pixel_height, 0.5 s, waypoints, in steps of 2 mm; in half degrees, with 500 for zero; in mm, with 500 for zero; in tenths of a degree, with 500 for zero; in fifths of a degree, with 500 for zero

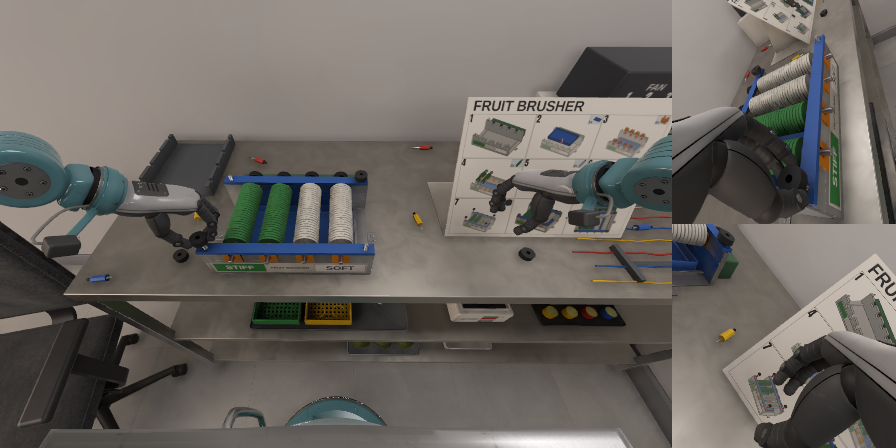R 337 385 322, 0 100 0, -29 0 96, 42, tips 15 18 124, 24 76 125, 6 75 125. L -248 378 268, 2 100 -2, -81 0 -59, 21, tips 15 -28 124, 23 -65 125, 6 -64 125. Base. Head 0 52. Camera 1358, 0 78 62, 100 0 0

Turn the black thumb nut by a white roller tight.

R504223477500500500501t500500500i500500500m500501500 L197236490500500500485t502482495i498511497m500507497 B500500500
